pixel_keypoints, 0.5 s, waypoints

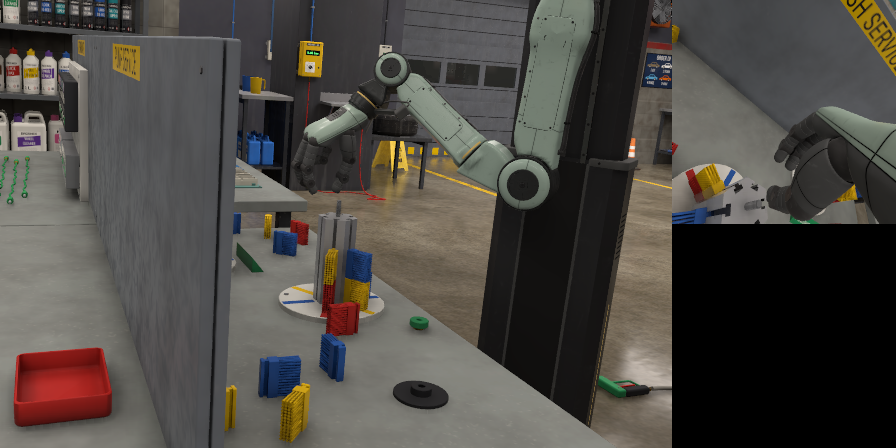R -24 -80 1436, -12 93 35, -95 0 -32, 32, tips 20 30 148, 31 82 150, 8 82 150, -13 48 79. Base. Camera 510, 7 -97 -23

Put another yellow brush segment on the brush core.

R469386387460475401443479385t500500500i500500500m500500500r500500500
